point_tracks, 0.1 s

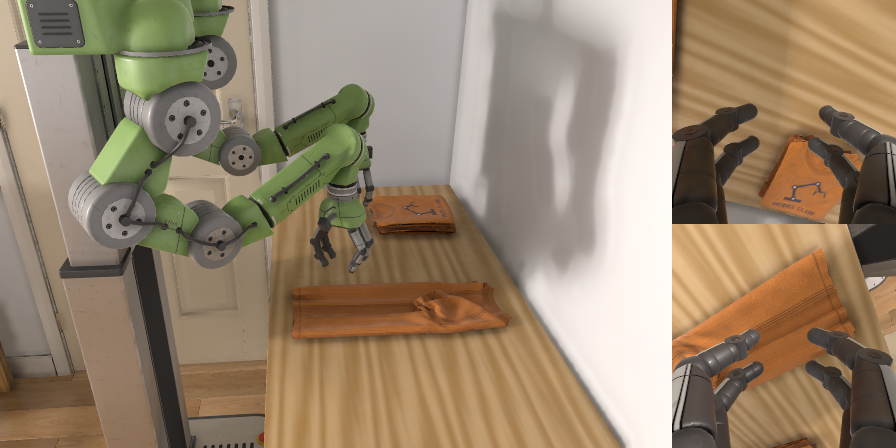R 12 76 1192, 0 89 46, -91 -20 38, 44, tips 18 -30 147, 18 30 146, -18 30 146, -18 -30 147. L 47 -70 1479, 0 88 47, -42 -43 80, 58, tips 18 41 147, 18 -33 147, -18 -33 147, -18 34 147. Base. Camera 1554, 0 -89 -46
0: (341.1, 207.9, 1.137)
1: (354.7, 262.2, 1.180)
2: (327.1, 255.5, 1.204)
3: (0.018, -0.030, 0.147)
4: (0.018, 0.030, 0.146)
5: (-0.018, 0.030, 0.146)
6: (-0.018, -0.030, 0.147)
10: (353.4, 153.4, 1.422)
11: (346.3, 190.7, 1.510)
12: (359.5, 202.2, 1.447)
13: (0.018, 0.041, 0.147)
14: (0.018, -0.033, 0.147)
15: (-0.018, -0.033, 0.147)
16: (-0.018, 0.034, 0.147)
base: (0.000, 0.000, 0.000)

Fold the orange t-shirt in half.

0: (338.2, 213.1, 1.133)
1: (352.2, 267.2, 1.177)
2: (324.0, 260.8, 1.199)
10: (349.8, 158.3, 1.407)
11: (345.3, 196.0, 1.493)
12: (353.6, 207.2, 1.434)
13: (0.018, 0.037, 0.147)
14: (0.018, -0.031, 0.146)
15: (-0.018, -0.031, 0.147)
16: (-0.018, 0.032, 0.146)
